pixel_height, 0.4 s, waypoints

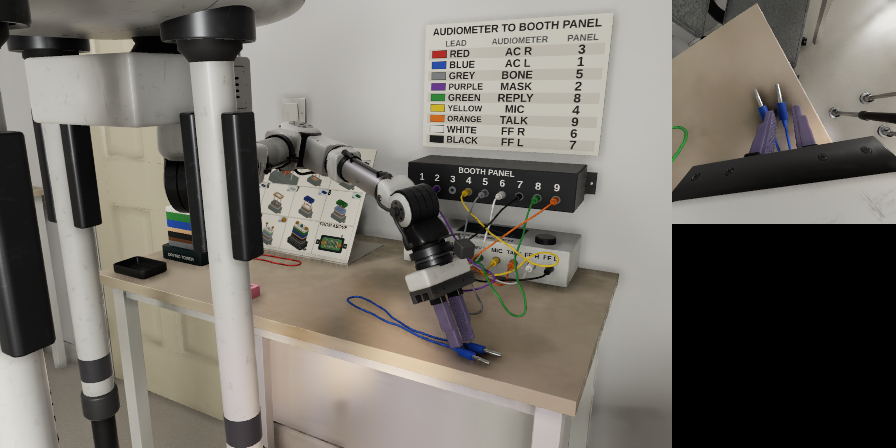R 195 403 808, 31 89 -34, -74 0 -67, 23. Base. Camera 438, 0 26 97, 100 1 0

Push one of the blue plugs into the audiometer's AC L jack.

R459346016500500500500 B500500500
